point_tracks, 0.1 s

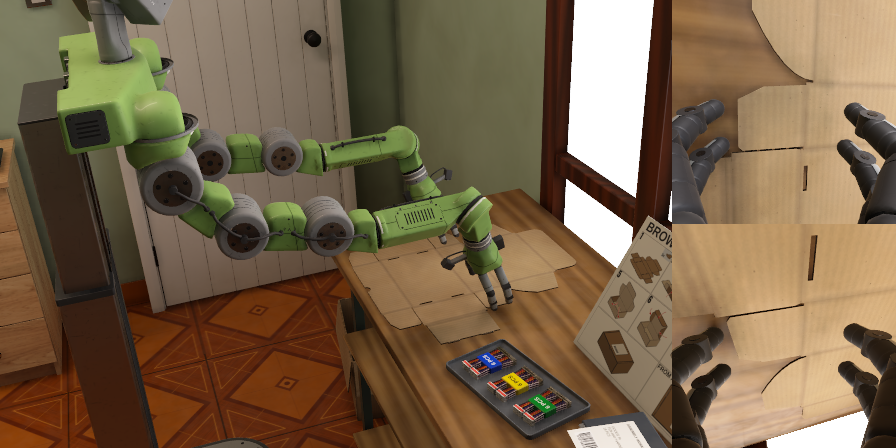R 349 137 1896, 29 66 69, -29 -62 72, 99, tips 18 -58 146, 18 58 146, -18 58 146, -18 -58 146. L 267 16 2141, 42 86 30, 25 21 -95, 100, tips 18 58 147, 18 -58 147, -18 -58 146, -18 58 147. Base. Camera 1842, -8 -88 -46
0: (479.6, 249.5, 1.814)
1: (500.4, 301.6, 1.853)
2: (477.9, 265.9, 1.940)
3: (0.018, -0.058, 0.146)
4: (0.018, 0.058, 0.146)
5: (-0.018, 0.058, 0.146)
6: (-0.018, -0.058, 0.146)
10: (421.0, 188.7, 2.105)
11: (448.1, 234.6, 2.084)
12: (430.8, 224.5, 2.197)
13: (0.018, 0.058, 0.147)
14: (0.018, -0.058, 0.147)
15: (-0.018, -0.058, 0.146)
16: (-0.018, 0.058, 0.147)
base: (0.000, 0.000, 0.000)

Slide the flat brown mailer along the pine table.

0: (473.8, 249.3, 1.815)
1: (494.7, 301.4, 1.854)
2: (472.4, 265.6, 1.941)
10: (416.8, 189.7, 2.102)
11: (444.7, 235.0, 2.076)
12: (427.3, 226.9, 2.191)
14: (0.018, -0.058, 0.146)
16: (-0.018, 0.058, 0.146)
